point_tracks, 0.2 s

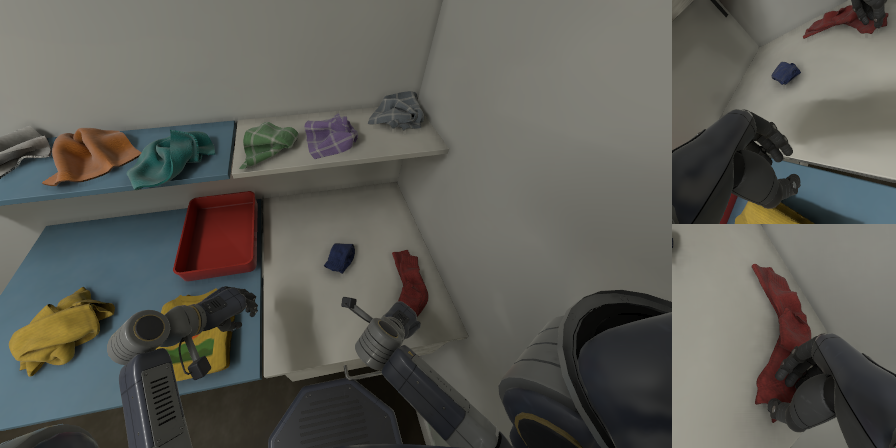R 151 274 692, 1 61 80, 71 -57 42, 23, tips 15 27 124, 21 65 125, 4 65 125, -12 66 122, -28 68 109. L -227 232 629, 6 55 83, -64 66 -39, 23, tips 15 -28 124, 21 -66 125, 4 -66 125, -12 -66 121, -28 -68 109. Base. Head -10 52. Camera 1490, 0 -61 -79
0: (398.8, 308.8, 0.597)
1: (385.7, 329.6, 0.683)
2: (395.4, 318.0, 0.701)
3: (0.015, 0.027, 0.124)
4: (0.021, 0.065, 0.125)
5: (0.004, 0.065, 0.125)
6: (-0.012, 0.066, 0.122)
7: (-0.028, 0.068, 0.109)
10: (222.7, 302.9, 0.530)
11: (236.4, 324.2, 0.621)
12: (250.1, 310.0, 0.638)
13: (0.015, -0.028, 0.124)
14: (0.021, -0.066, 0.125)
15: (0.004, -0.066, 0.125)
16: (-0.012, -0.066, 0.121)
17: (-0.028, -0.068, 0.109)
base: (0.000, 0.000, 0.000)
head: (-0.174, 0.906)

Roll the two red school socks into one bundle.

0: (398.7, 309.2, 0.598)
1: (385.5, 330.0, 0.684)
2: (395.3, 318.4, 0.702)
3: (0.015, 0.028, 0.124)
4: (0.022, 0.066, 0.126)
5: (0.004, 0.066, 0.126)
10: (222.8, 302.6, 0.530)
11: (236.4, 324.0, 0.621)
12: (250.2, 309.8, 0.638)
17: (-0.027, -0.068, 0.109)
